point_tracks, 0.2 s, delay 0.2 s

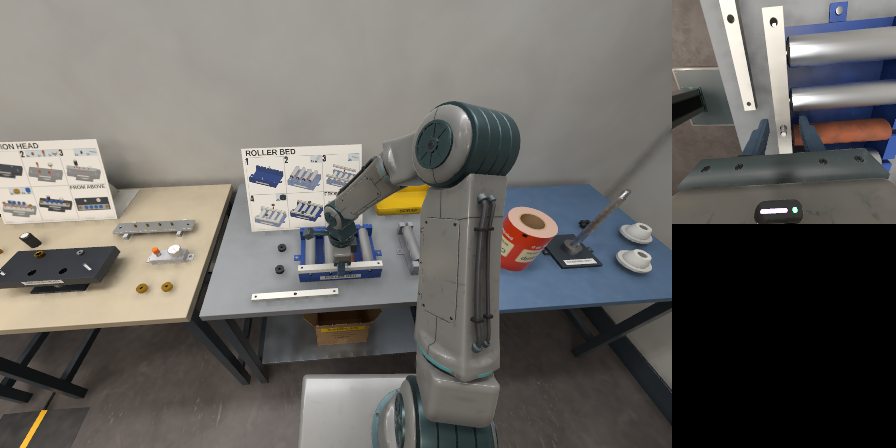R 13 127 801, 0 70 72, -8 -71 70, 42. Base. Camera 726, 0 -70 -71
0: (339.8, 238.6, 0.715)
1: (340.1, 272.8, 0.780)
2: (338.2, 256.1, 0.823)
base: (0.000, 0.000, 0.000)

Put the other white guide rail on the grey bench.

0: (339.8, 238.9, 0.715)
1: (339.4, 267.0, 0.794)
2: (338.8, 261.6, 0.808)
